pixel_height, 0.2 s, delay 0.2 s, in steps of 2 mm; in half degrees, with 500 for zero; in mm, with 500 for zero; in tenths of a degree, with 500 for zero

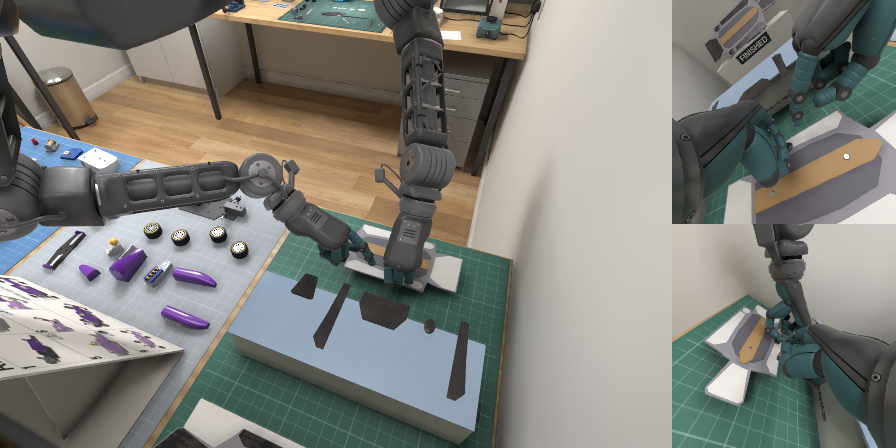R -6 569 424, 19 98 -10, 86 -22 -46, 0, tips 33 78 94, 29 110 121, 5 40 64, -10 38 59. L 99 593 397, 0 100 -2, 33 2 94, 0, tips 18 -37 105, 20 -51 106, 7 -44 69, -10 -40 61. Base. Camera 1470, -2 74 67, 100 2 0

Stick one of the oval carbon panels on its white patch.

R330255450501500501500t500500500i500500500m500500500r500499501 L389273442t500500501i499494501m499500504r500500505 B500500500
